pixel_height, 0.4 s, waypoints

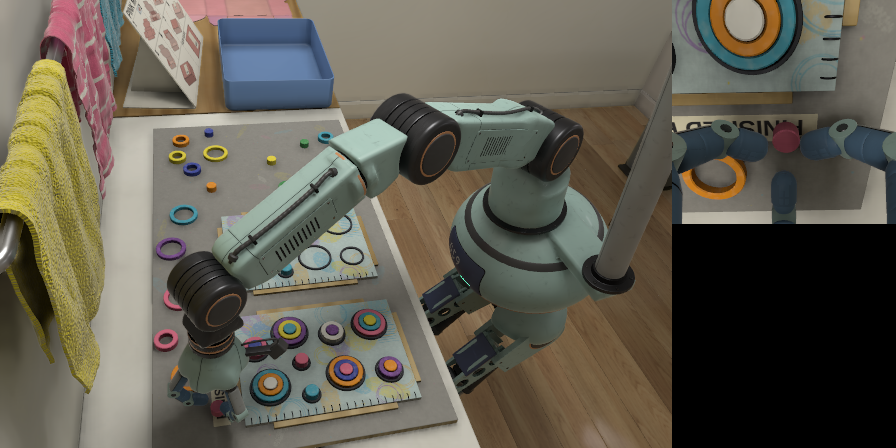R -107 799 452, 0 100 -1, -31 -1 -95, 25, tips 0 -21 132, 19 10 133, -18 10 133. Base. Camera 839, 6 68 73, 100 -9 0

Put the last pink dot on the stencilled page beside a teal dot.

R217408017500500500499i500500500m501500500
